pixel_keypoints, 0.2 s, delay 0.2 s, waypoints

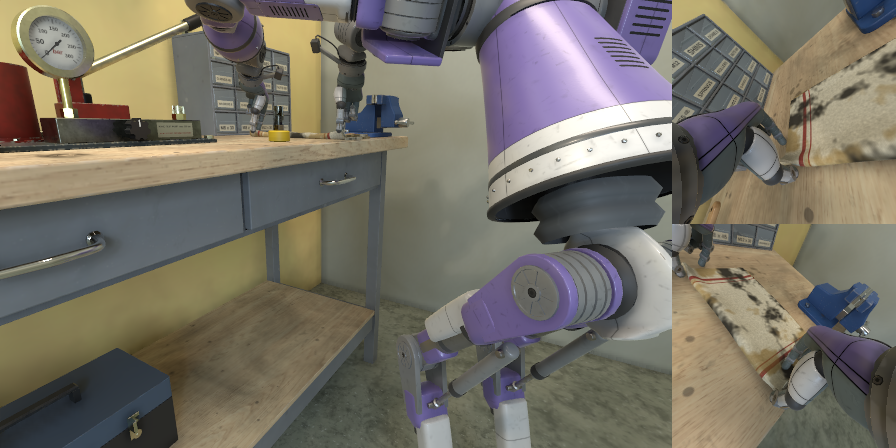R 11 -242 890, -13 98 18, 11 -17 98, 24, tips 15 20 124, 15 74 125, 6 44 74, -10 40 66. L -234 -284 1027, -22 90 37, -7 37 -93, 23, tips 15 -20 124, 15 -74 125, 6 -43 74, -10 -40 66. Camera 939, 1 -96 -27

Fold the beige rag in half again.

R510281499502354495504356503t500500500i500500500m500500500r500501500 L425289498417354496422352503t500500500i500500500m500500500r500500500
